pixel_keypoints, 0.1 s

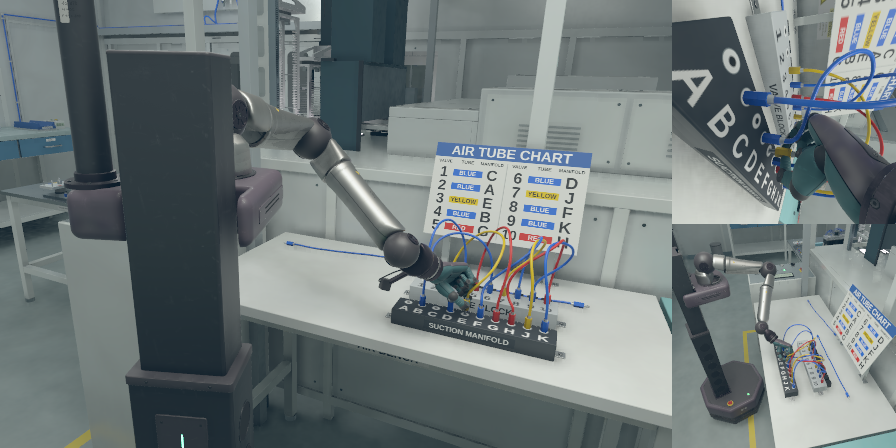R 311 192 1095, 64 76 -9, 43 -26 87, 0, tips 14 36 106, 18 58 109, 6 45 62, -10 43 56, -22 42 51. Base. Camera 554, 2 -96 -29

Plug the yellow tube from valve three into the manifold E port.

R595566502630629498631622504t507524484i505476481m500500500r500500500l500500500 B500500500
